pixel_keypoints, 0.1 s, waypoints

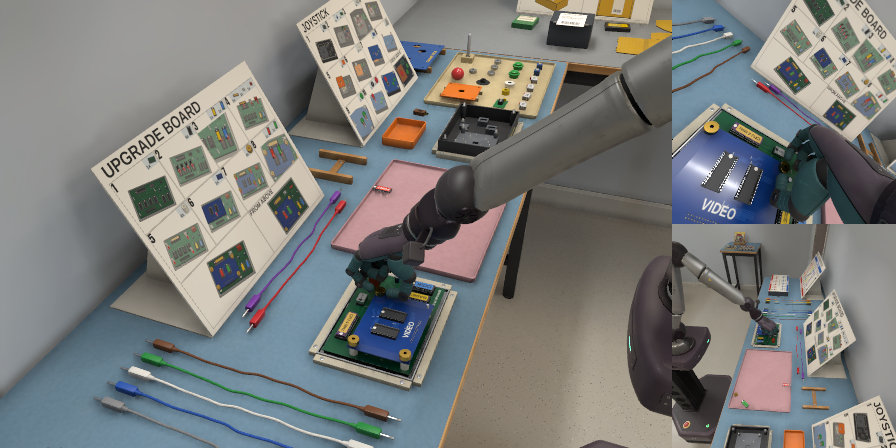R 70 110 1002, 4 82 57, -88 -24 41, 10, tips 17 29 106, 18 65 108, 6 44 72, -10 39 62, -21 39 57. Base. Camera 693, -3 -82 -57

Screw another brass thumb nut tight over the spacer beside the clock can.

R542509499553603503531602495t501500500i501500500m500500502r500500503l500500502 B500500500
